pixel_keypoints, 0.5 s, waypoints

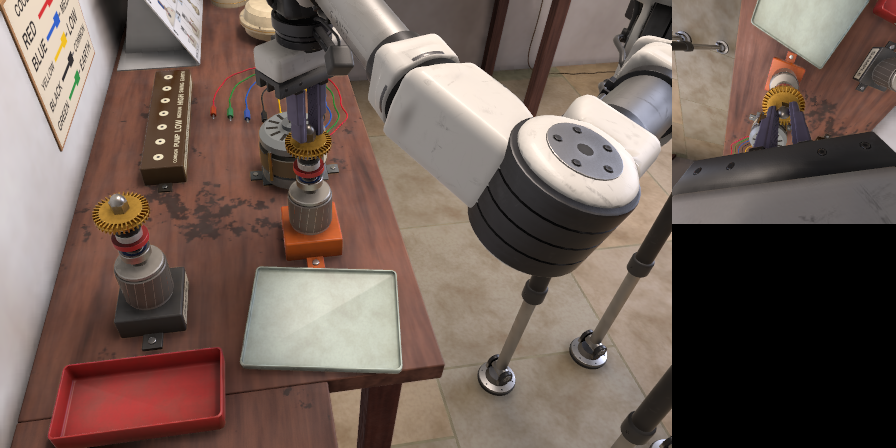R -37 -123 707, 0 72 70, -75 46 -48, 17. Camera 609, 1 -72 -70

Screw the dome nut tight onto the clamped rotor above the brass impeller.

R467221498484343504458366493
